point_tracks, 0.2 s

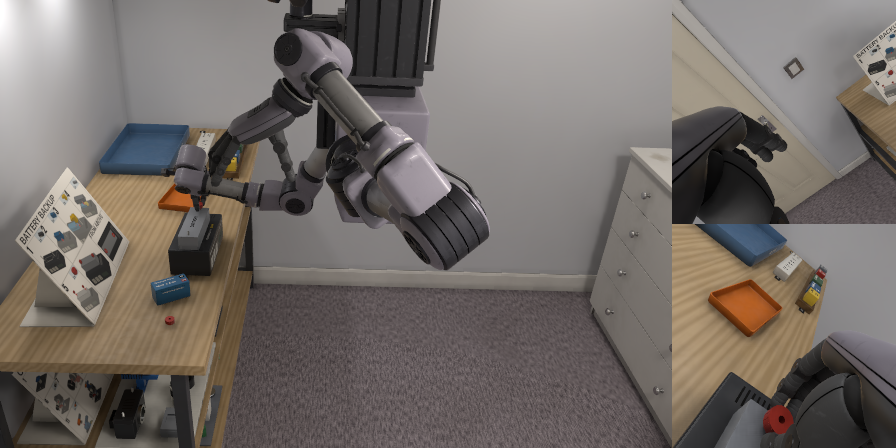R -424 -62 1982, -3 87 50, 2 -50 87, 21, tips 15 28 125, 22 64 125, 5 63 125, -11 40 66, -27 38 60. L -133 -82 1053, -4 87 50, 100 3 2, 96, tips 15 12 123, 26 -105 124, 5 -106 125, -16 -106 122, -40 -102 103. Base. Camera 1099, 4 -87 -50
0: (194.7, 167.4, 1.922)
1: (196.2, 205.9, 1.964)
2: (198.9, 199.8, 1.999)
3: (0.015, 0.028, 0.125)
4: (0.022, 0.064, 0.125)
5: (0.005, 0.063, 0.125)
6: (-0.011, 0.040, 0.066)
7: (-0.027, 0.038, 0.060)
10: (252.2, 102.5, 0.994)
11: (289.4, 174.1, 1.054)
12: (218.4, 171.7, 1.052)
13: (0.015, 0.012, 0.123)
14: (0.026, -0.105, 0.124)
15: (0.005, -0.106, 0.125)
16: (-0.016, -0.106, 0.122)
17: (-0.040, -0.102, 0.103)
base: (0.000, 0.000, 0.000)

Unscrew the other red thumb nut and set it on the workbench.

0: (195.1, 167.5, 1.923)
1: (198.7, 204.4, 1.974)
2: (197.1, 201.4, 1.991)
3: (0.018, 0.056, 0.113)
4: (0.021, 0.050, 0.120)
5: (0.005, 0.051, 0.119)
6: (-0.011, 0.040, 0.064)
7: (-0.027, 0.038, 0.057)
10: (252.2, 102.5, 0.994)
11: (289.5, 174.1, 1.055)
12: (218.5, 171.7, 1.052)
